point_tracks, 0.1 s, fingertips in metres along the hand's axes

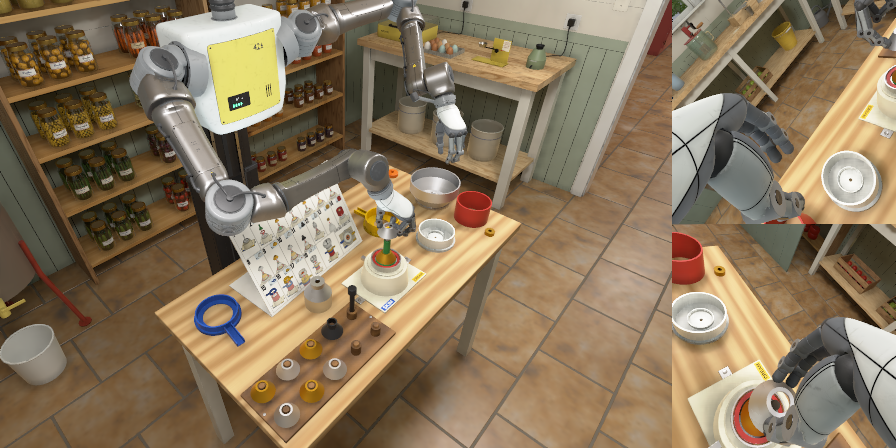R 154 8 1213, -16 61 78, 96 29 -3, 39, tips 14 21 134, 26 73 135, 7 79 136, -11 45 65. L 342 -216 1360, 2 78 63, -37 -58 73, 42, tips 14 -21 134, 26 -80 135, 7 -80 135, -11 -44 71. Base. Camera 971, -1 -78 -63
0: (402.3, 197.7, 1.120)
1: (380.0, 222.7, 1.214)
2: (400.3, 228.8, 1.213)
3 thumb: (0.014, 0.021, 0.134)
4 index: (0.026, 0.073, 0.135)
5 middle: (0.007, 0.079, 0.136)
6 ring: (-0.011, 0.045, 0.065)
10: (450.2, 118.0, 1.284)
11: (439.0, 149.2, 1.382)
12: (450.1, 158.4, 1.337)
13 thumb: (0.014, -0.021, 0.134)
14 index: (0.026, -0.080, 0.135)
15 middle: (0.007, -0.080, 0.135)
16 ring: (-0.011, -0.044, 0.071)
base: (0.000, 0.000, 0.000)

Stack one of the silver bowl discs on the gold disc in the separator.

0: (401.5, 207.0, 1.138)
1: (382.0, 231.5, 1.232)
2: (397.1, 236.1, 1.231)
3 thumb: (0.013, 0.027, 0.133)
4 index: (0.025, 0.072, 0.135)
5 middle: (0.007, 0.074, 0.135)
10: (450.2, 118.0, 1.285)
11: (439.0, 149.2, 1.383)
12: (450.2, 158.5, 1.337)
13 thumb: (0.014, -0.022, 0.134)
16 ring: (-0.011, -0.044, 0.070)
